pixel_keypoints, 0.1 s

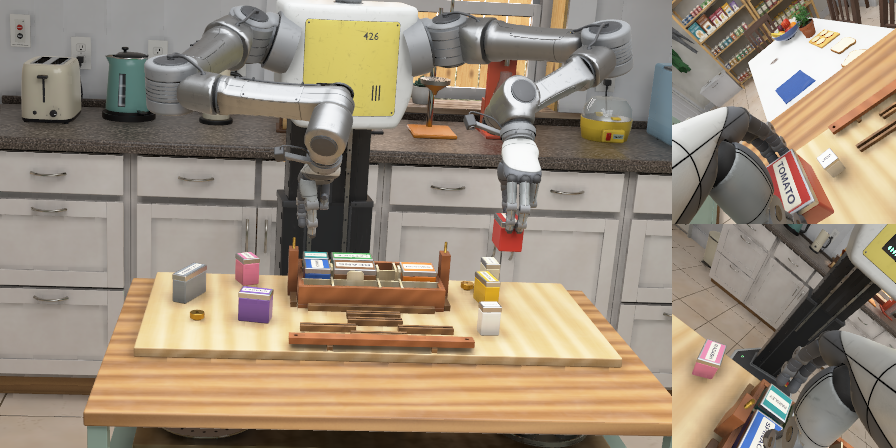R -53 3 2045, -5 96 27, -12 -27 95, 50, tips 13 19 134, 25 85 135, 7 85 135, -11 44 70. L 320 -8 1950, -5 96 27, -7 -27 96, 61, tips 12 -11 134, 26 -88 135, 7 -88 135, -11 -46 60. Base. Camera 715, 5 -96 -27

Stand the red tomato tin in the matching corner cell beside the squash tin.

R460402504462500503455484505t499497500i500501500m500501500r500500501 L667393508661480504662494511t501480498i499509499m500511498r500499499 B500500500
